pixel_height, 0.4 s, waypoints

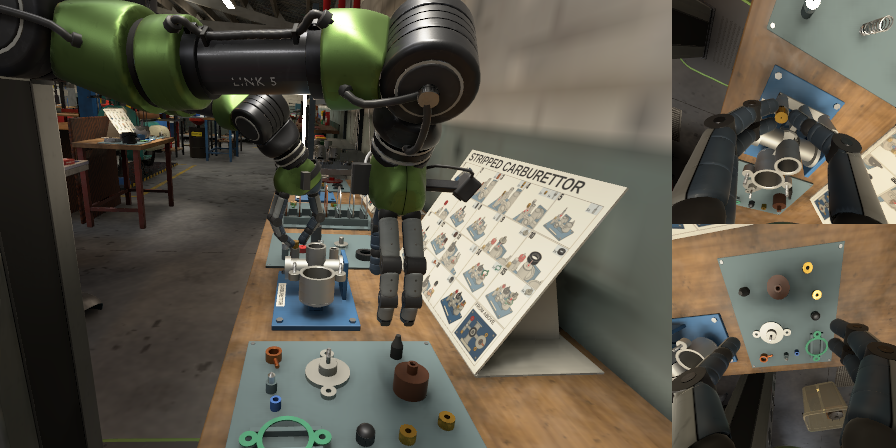R 66 184 399, 0 100 0, 7 0 -100, 99, tips 0 -59 145, 12 57 147, -12 57 147. L -63 243 712, 0 100 -1, 89 1 45, 11, tips 0 13 145, 12 -14 146, -12 -15 146. Base. Camera 331, 2 28 96, 100 -6 0

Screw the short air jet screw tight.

R385283147500500500501t500500500i500500499m500500499 L295236089501387500496t500496500i500504500m500499501 B500500500
